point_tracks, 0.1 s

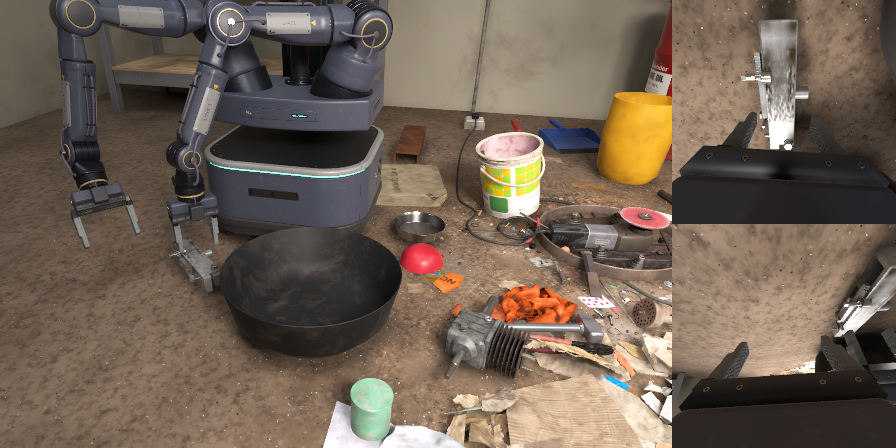R -535 29 1158, 38 92 -10, 80 -27 53, 104. L -346 47 1217, 2 91 41, 86 -23 46, 77. Camera 695, 1 -89 -46
0: (94.5, 189.5, 1.170)
1: (83.1, 242.9, 1.125)
2: (137.5, 228.1, 1.191)
10: (190.3, 197.1, 1.168)
11: (215.9, 237.2, 1.239)
12: (177.8, 246.5, 1.195)

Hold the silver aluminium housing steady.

0: (112.5, 189.1, 1.193)
1: (101.9, 241.5, 1.148)
2: (154.3, 227.0, 1.214)
10: (198.4, 201.3, 1.137)
11: (217.6, 243.9, 1.199)
12: (191.7, 248.7, 1.178)
